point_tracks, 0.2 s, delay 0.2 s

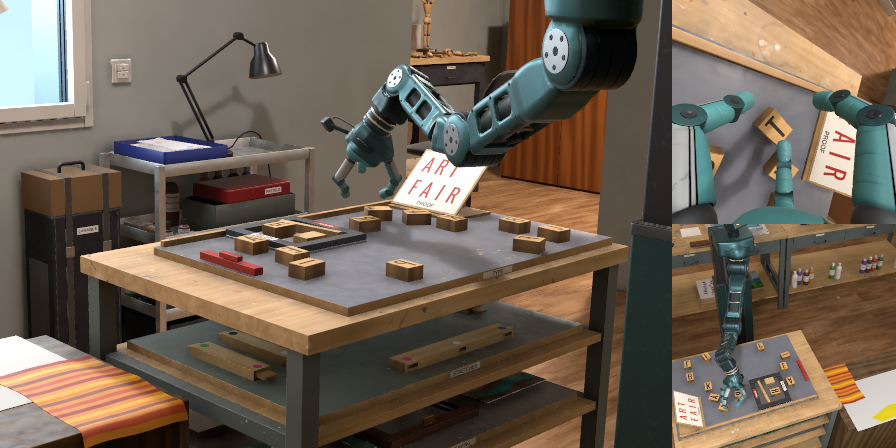R 55 -80 2218, -9 64 76, 82 -38 42, 69, tips 0 -43 152, 37 21 152, -37 21 152. Base. Camera 1347, 3 -98 -22
0: (369.6, 140.2, 2.127)
1: (344.5, 190.8, 2.199)
2: (380.9, 174.3, 2.236)
3: (0.000, -0.043, 0.152)
4: (0.037, 0.021, 0.152)
5: (-0.037, 0.021, 0.152)
base: (0.000, 0.000, 0.000)

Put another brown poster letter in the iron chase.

0: (380.1, 140.3, 2.145)
1: (352.7, 191.1, 2.213)
2: (386.5, 174.2, 2.257)
5: (-0.037, 0.022, 0.152)
